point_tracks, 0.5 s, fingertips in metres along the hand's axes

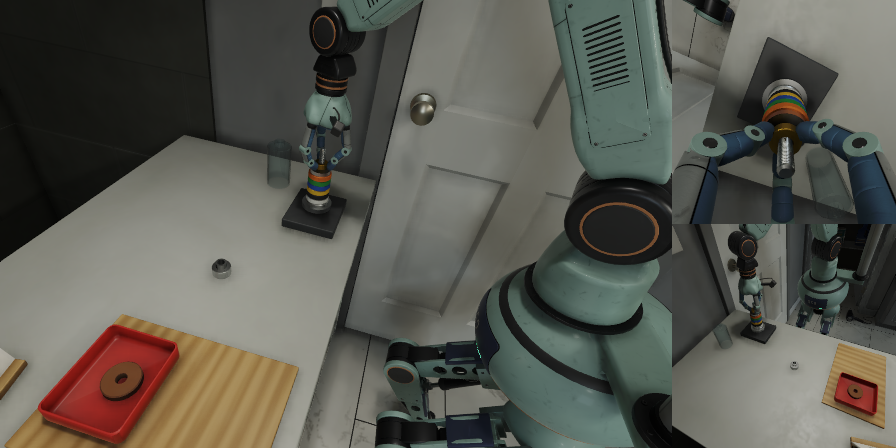R -30 -134 764, -13 77 62, -94 -29 17, 21, tips 0 -18 147, 17 11 146, -16 7 146. Base. Camera 521, 13 -77 -62
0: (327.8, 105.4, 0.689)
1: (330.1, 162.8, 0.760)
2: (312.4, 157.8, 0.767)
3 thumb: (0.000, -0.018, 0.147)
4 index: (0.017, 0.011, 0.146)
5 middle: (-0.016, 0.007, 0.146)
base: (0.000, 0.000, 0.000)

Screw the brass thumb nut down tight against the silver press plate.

0: (326.9, 105.4, 0.689)
1: (320.5, 163.4, 0.753)
2: (319.3, 157.3, 0.773)
3 thumb: (0.000, -0.003, 0.140)
4 index: (0.003, -0.001, 0.138)
5 middle: (0.000, 0.002, 0.138)
